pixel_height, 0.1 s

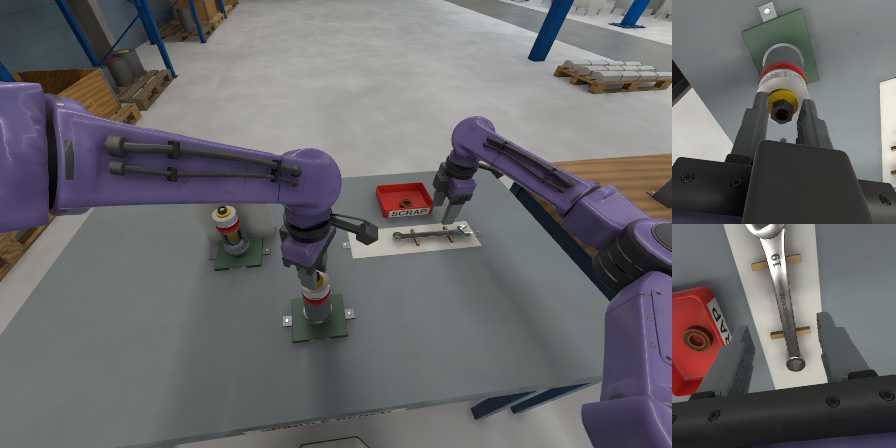R 282 486 520, -1 100 1, 12 1 -99, 59. L -40 415 276, 0 100 1, 39 0 92, 30. Base. Head -7 46. Camera 594, 0 72 70, 100 0 0

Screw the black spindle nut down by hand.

R442210108 L313273180500501500470 B500500500
